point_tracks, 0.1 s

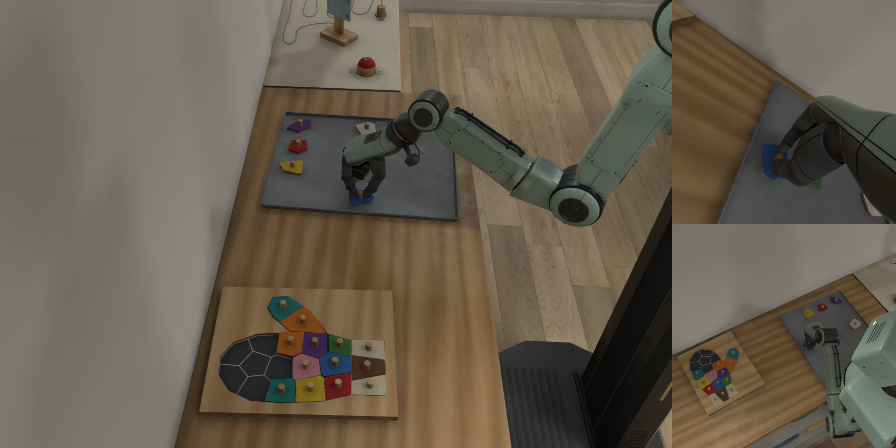R 57 -79 1533, -4 71 70, -97 -19 15, 2, tips 19 41 148, 21 71 150, 8 52 89, -13 49 80. Base. Camera 1046, 1 -72 -70
0: (363.3, 146.9, 1.449)
1: (364.5, 189.2, 1.532)
2: (355.2, 187.4, 1.535)
3: (0.019, 0.041, 0.148)
4: (0.021, 0.071, 0.150)
5: (0.008, 0.052, 0.089)
6: (-0.013, 0.049, 0.080)
base: (0.000, 0.000, 0.000)

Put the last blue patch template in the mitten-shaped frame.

0: (363.2, 147.7, 1.451)
1: (364.1, 189.9, 1.534)
2: (355.3, 188.2, 1.537)
3: (0.019, 0.042, 0.148)
6: (-0.013, 0.049, 0.079)
